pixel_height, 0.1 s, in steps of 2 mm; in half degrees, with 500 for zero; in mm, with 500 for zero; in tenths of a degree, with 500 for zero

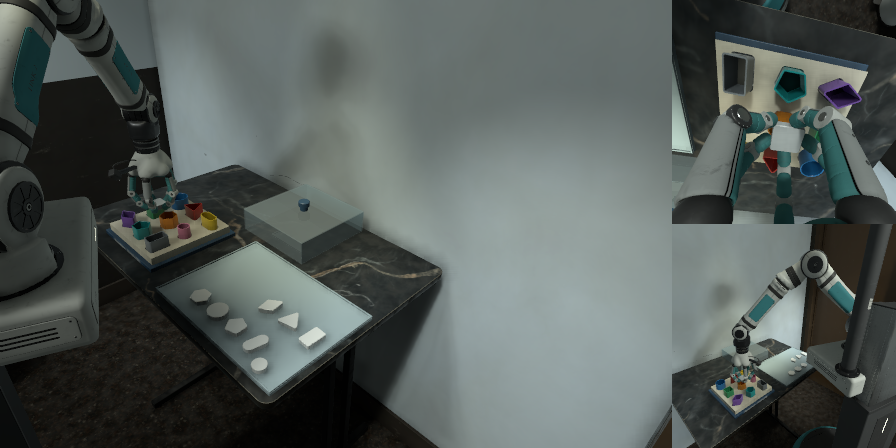R -444 597 1069, 0 100 0, -5 0 100, 38, tips 0 -26 146, 23 -8 146, 17 23 146, -16 22 146, -22 -8 146. Base. Camera 1455, 2 51 86, 100 -4 0

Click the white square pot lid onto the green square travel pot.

R153194430500502500485t500509496i488504494m491488494r509488493l512506494 B500500500
